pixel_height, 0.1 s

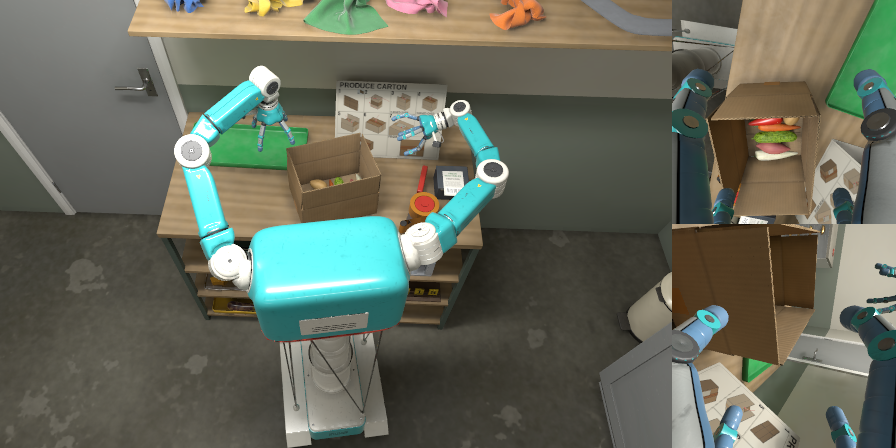R 225 1357 1230, -92 37 -14, -36 -67 65, 110, tips 0 -62 123, 62 0 123, 0 62 123, -62 0 124. L -201 1249 1145, 1 100 0, -87 1 49, 126, tips 0 73 123, 73 0 123, 0 -72 123, -72 0 123. Base. Camera 1642, 0 84 54, 100 0 0

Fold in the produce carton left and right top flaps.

R402135286500501499501t500500500i500500500m500500500r500500500 L274133393500501500500t500500500i499500500m500500501r500500500 B473500505
